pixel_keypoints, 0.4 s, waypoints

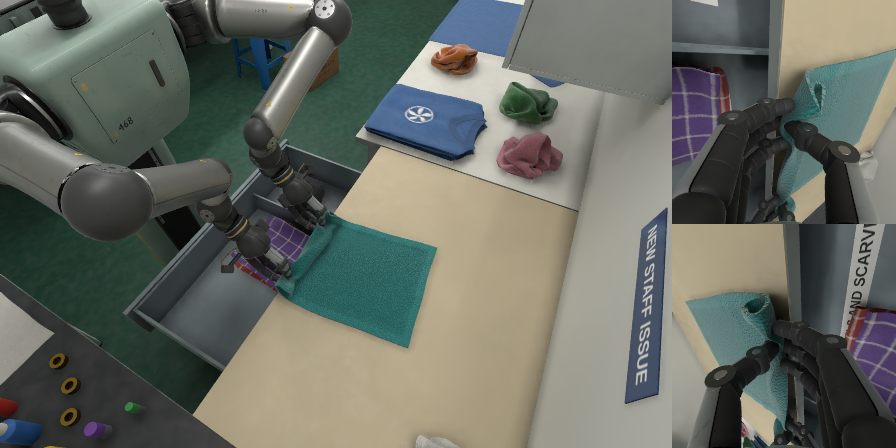R -132 118 890, 58 67 46, -65 5 76, 2, tips 0 -14 145, 23 -1 146, 0 5 148, -23 1 146. L -47 -7 974, 53 70 48, 69 -3 -72, 1, tips 0 9 143, 23 2 143, 0 -10 147, -23 1 143. Base. Camera 1592, -4 -59 -81

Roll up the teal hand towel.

R419522471450570493446569485t500512495i500498499m500491496r500497499 L463442476485493495481493488t500480489i500504499m500516493r500504498 B499500500
